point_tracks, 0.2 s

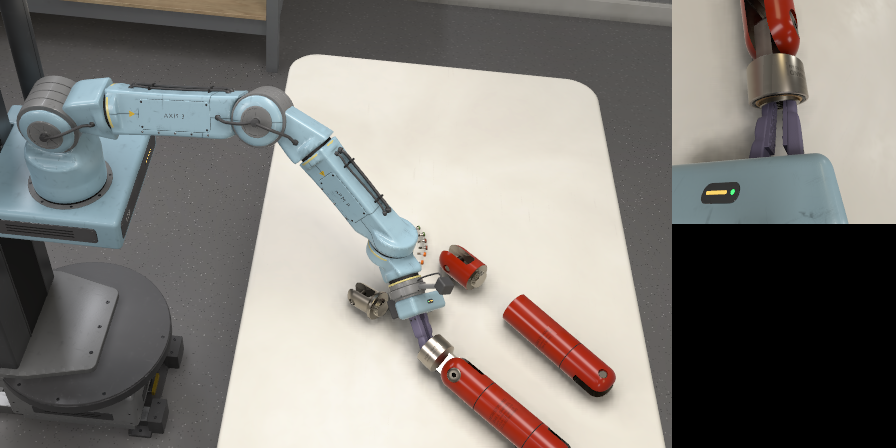R 161 215 1552, 31 94 -15, -61 7 -79, 8. Base. Camera 1317, 6 -67 -74
0: (403.5, 279.2, 1.570)
1: (428.9, 341.1, 1.563)
2: (420.5, 343.9, 1.541)
base: (0.000, 0.000, 0.000)

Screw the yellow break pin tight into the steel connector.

0: (404.1, 280.8, 1.569)
1: (430.6, 342.4, 1.561)
2: (421.9, 345.5, 1.538)
